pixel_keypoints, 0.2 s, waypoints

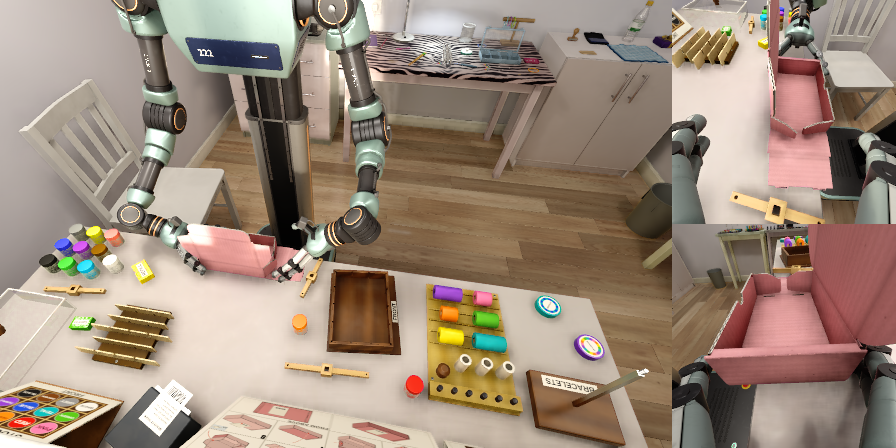R -376 75 998, 88 41 23, -16 73 -66, 126, tips 0 -80 143, 12 79 144, -12 79 144. L -129 69 871, -80 28 53, 16 -75 64, 126, tips 0 84 140, 12 -83 141, -12 -83 141. Base. Camera 817, 1 -67 -74

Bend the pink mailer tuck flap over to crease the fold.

R337512499t500512503i500492503m500492503 L486517479457506482443569486t500492505i500507505m500508505 B500500500
